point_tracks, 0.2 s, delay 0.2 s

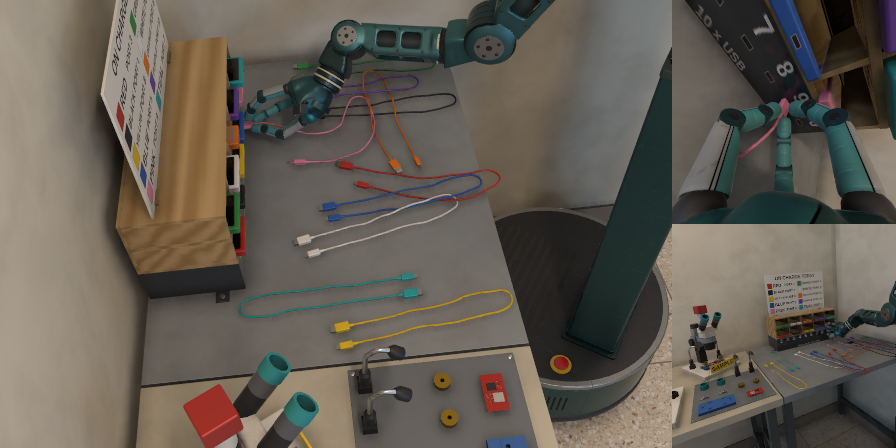R -157 -204 1467, -89 34 31, -30 -94 18, 11, tips 0 -13 152, 13 8 153, -11 6 152. Base. Camera 1058, -6 -62 -78
0: (308.7, 95.9, 1.430)
1: (257.4, 126.7, 1.464)
2: (253.2, 112.6, 1.470)
3: (0.000, -0.013, 0.152)
4: (0.013, 0.008, 0.153)
5: (-0.011, 0.006, 0.152)
base: (0.000, 0.000, 0.000)

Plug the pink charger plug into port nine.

0: (308.3, 96.1, 1.431)
1: (256.9, 127.0, 1.464)
2: (252.5, 112.3, 1.470)
3: (0.000, -0.014, 0.153)
5: (-0.012, 0.007, 0.153)
